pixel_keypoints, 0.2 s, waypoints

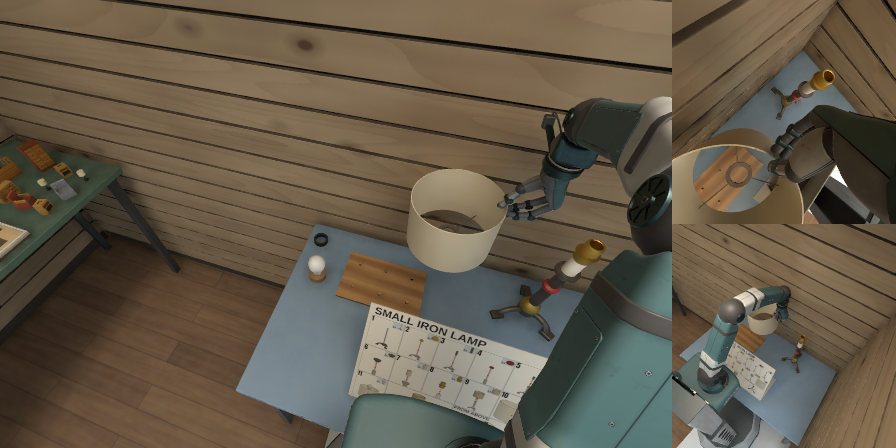R 386 -34 706, -58 37 73, 76 56 32, 8, tips 15 30 125, 24 53 126, 6 53 125. Base. Camera 1693, 0 -63 -78

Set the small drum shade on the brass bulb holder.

R754434467687466476692475472t501507498i500497499m500496498 B500500500
